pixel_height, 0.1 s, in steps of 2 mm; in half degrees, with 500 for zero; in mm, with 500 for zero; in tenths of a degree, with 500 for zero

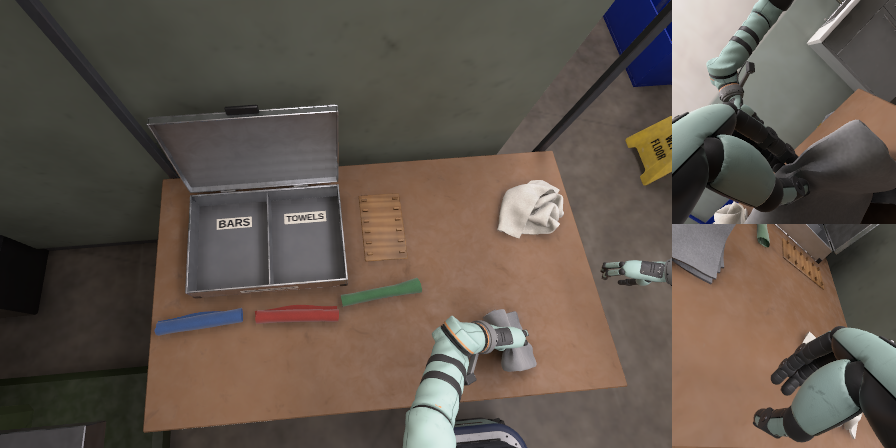R 685 929 200, 0 100 0, -91 0 42, 25, tips 13 21 105, 18 58 105, 3 58 105. L 398 903 55, 41 91 5, -90 41 -11, 7, tips 12 -27 105, 18 -47 106, 3 -47 106. Base. Camera 1891, 0 94 35, 100 0 0

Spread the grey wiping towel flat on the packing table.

R613278481500500500499t500500500i500500500m500500501 L500340491500500498493t502485495i499511495m500506497 B500500500
